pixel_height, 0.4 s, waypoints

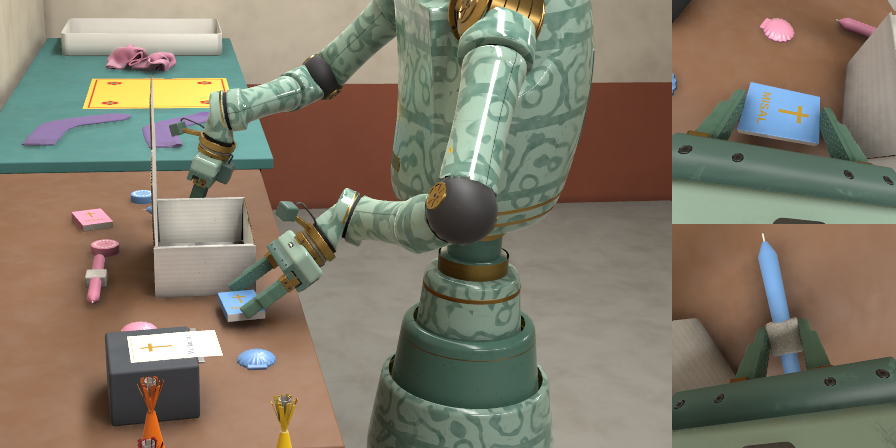R -256 634 1887, -34 94 5, 13 0 99, 33. L -125 636 1474, -79 57 -24, -28 1 96, 84. Base. Camera 667, 1 33 94, 100 -3 0

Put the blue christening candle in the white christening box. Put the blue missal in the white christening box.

R201156137494536495490 L242261089500500500490 B500500500
